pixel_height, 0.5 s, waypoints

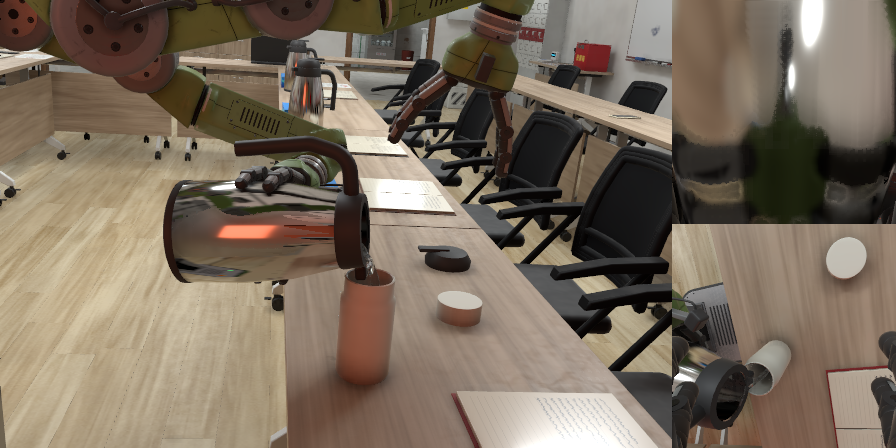R 162 167 889, -21 97 15, 97 23 -7, 126, tips 18 -74 147, 18 74 147, -18 74 147, -18 -74 147. L -74 282 832, -28 22 -93, -16 -97 -19, 118, tips 19 67 148, 18 -67 148, -18 -70 147, -18 68 147. Camera 465, 2 31 95, 100 -7 0

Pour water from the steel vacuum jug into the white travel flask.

R447145298 L264226187500500502485t500475505i499551501m499554502r500449502
